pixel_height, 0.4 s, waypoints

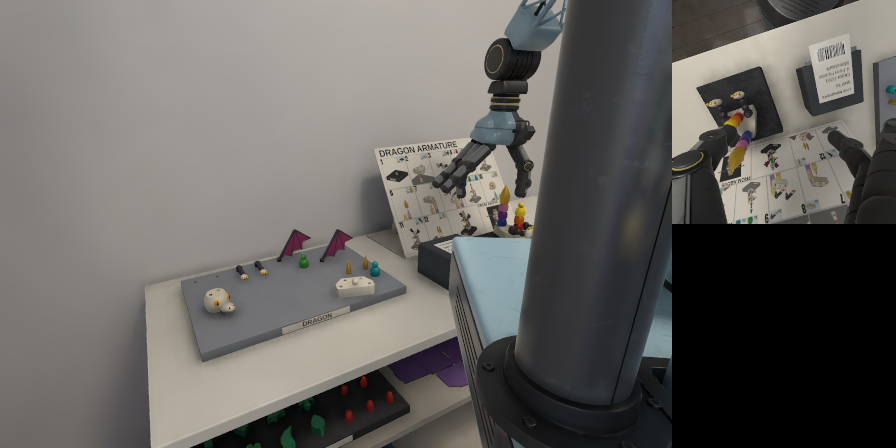R 355 226 839, -6 100 0, -99 -6 -13, 124, tips 0 -76 177, 30 125 157, 0 71 178, -30 120 161. Camera 409, -1 34 94, 100 4 0

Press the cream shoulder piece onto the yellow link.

R464203168500499498477t500511499i500499500m500487499r500505496
